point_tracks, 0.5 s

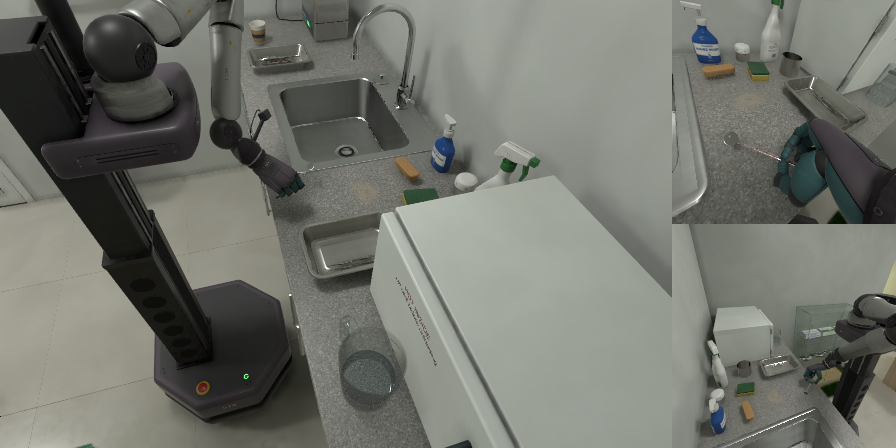R -119 -104 1079, 21 37 91, 82 44 -37, 0, tips 18 36 106, 19 52 108, 6 44 67, -10 41 60, -21 40 54. Camera 802, 1 -65 -76
0: (277.3, 163.8, 0.970)
1: (289.5, 184.0, 1.082)
2: (295.1, 186.9, 1.075)
3: (0.018, 0.036, 0.106)
4: (0.019, 0.052, 0.108)
5: (0.006, 0.044, 0.067)
6: (-0.010, 0.041, 0.060)
7: (-0.021, 0.040, 0.054)

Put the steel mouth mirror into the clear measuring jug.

0: (279.1, 159.7, 0.955)
1: (292.1, 181.5, 1.067)
2: (297.7, 184.3, 1.059)
3: (0.018, 0.038, 0.105)
4: (0.019, 0.050, 0.107)
